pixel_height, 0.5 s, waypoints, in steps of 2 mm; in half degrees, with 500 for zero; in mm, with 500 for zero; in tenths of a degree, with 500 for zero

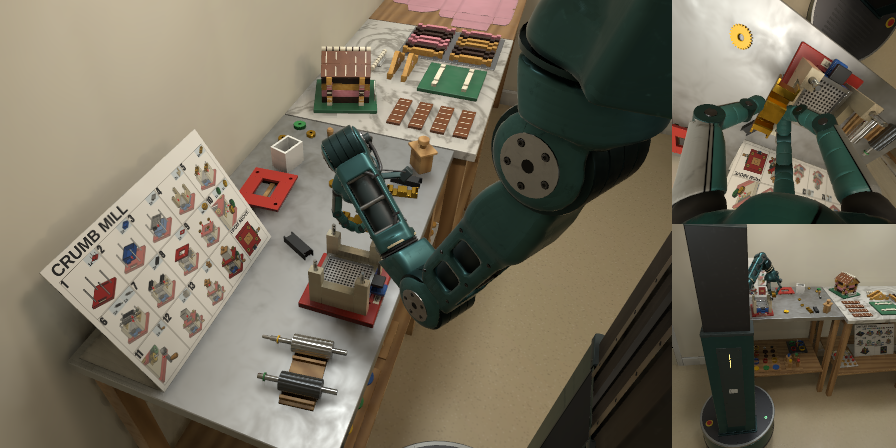R 40 704 737, 0 100 1, -37 1 -93, 15, tips 0 -34 152, 5 3 153, -6 4 152. Base. Camera 1700, 0 69 72, 100 0 0

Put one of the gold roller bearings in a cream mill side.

R353233498498495500501t500514496i482490488m516491489 B500500500
